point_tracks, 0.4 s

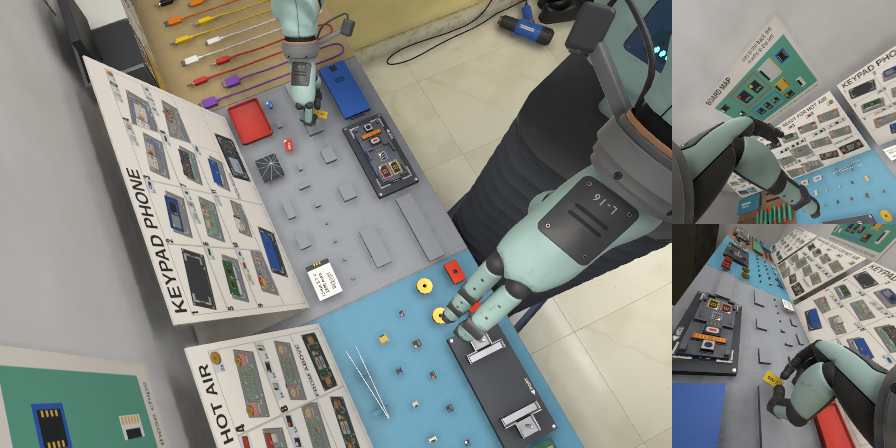R -38 -208 877, 18 37 91, -22 92 -33, 4, tips 15 26 90, 15 50 92, 6 36 60. L 123 36 343, 1 34 94, 71 -66 23, 81, tips 13 10 103, 18 -89 104, 3 -90 105. Base. Camera 799, -1 -34 -94
0: (298.7, 71.7, 0.768)
1: (316.3, 108.6, 0.881)
2: (313.3, 119.2, 0.873)
3: (0.015, 0.026, 0.090)
4: (0.015, 0.050, 0.092)
5: (0.006, 0.036, 0.060)
10: (577.2, 213.0, 0.230)
11: (541.1, 225.9, 0.355)
12: (455.7, 318.8, 0.332)
13: (0.013, 0.010, 0.103)
14: (0.018, -0.089, 0.104)
15: (0.003, -0.090, 0.105)
base: (0.000, 0.000, 0.000)

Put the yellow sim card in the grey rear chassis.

0: (312.9, 77.5, 0.763)
1: (329.2, 115.8, 0.875)
2: (324.8, 125.5, 0.868)
3: (0.015, 0.027, 0.090)
4: (0.015, 0.049, 0.092)
10: (577.0, 213.2, 0.230)
11: (541.0, 226.1, 0.355)
12: (455.5, 318.9, 0.332)
